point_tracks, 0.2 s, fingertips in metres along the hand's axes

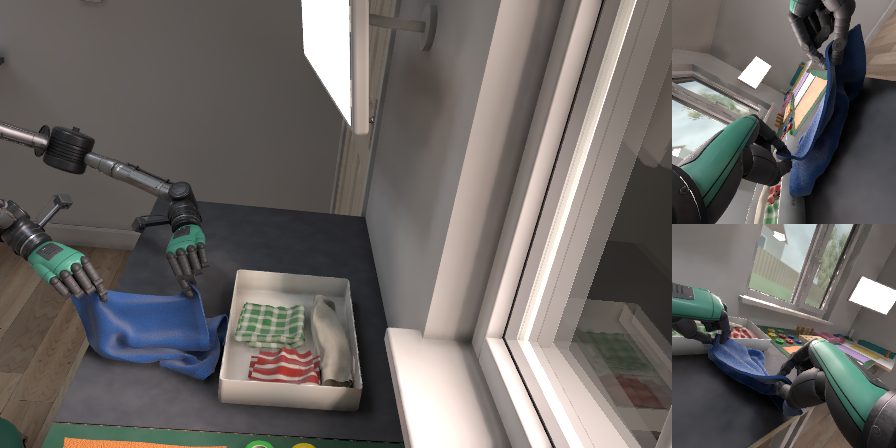R -439 136 1210, 48 81 34, 66 -7 -74, 0, tips 15 40 123, 19 55 124, 7 45 63, -10 43 56, -22 42 51. L -285 134 1284, 29 95 -6, 2 5 100, 0, tips 13 -39 123, 17 -53 124, 7 -45 63, -10 -43 56, -22 -42 51. Base. Camera 808, 13 -89 -44
0: (57.2, 244.9, 1.169)
1: (95.5, 296.5, 1.218)
2: (99.8, 296.6, 1.203)
3 thumb: (0.015, 0.040, 0.123)
4 index: (0.019, 0.055, 0.124)
5 middle: (0.007, 0.045, 0.063)
6 ring: (-0.010, 0.043, 0.056)
7 little: (-0.022, 0.042, 0.051)
10: (172.6, 232.6, 1.291)
11: (190.8, 290.8, 1.294)
12: (188.3, 291.3, 1.274)
13 thumb: (0.013, -0.039, 0.123)
14 index: (0.017, -0.053, 0.124)
15 middle: (0.007, -0.045, 0.063)
16 ring: (-0.010, -0.043, 0.056)
17 little: (-0.022, -0.042, 0.051)
base: (0.000, 0.000, 0.000)

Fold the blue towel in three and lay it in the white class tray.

0: (56.8, 239.3, 1.156)
1: (95.4, 291.0, 1.208)
2: (100.0, 291.2, 1.193)
3 thumb: (0.017, 0.058, 0.115)
4 index: (0.020, 0.040, 0.117)
5 middle: (0.007, 0.044, 0.063)
10: (174.9, 224.0, 1.279)
11: (191.9, 282.9, 1.286)
12: (190.2, 283.4, 1.267)
13 thumb: (0.018, -0.059, 0.115)
14 index: (0.020, -0.034, 0.115)
17 little: (-0.021, -0.041, 0.051)
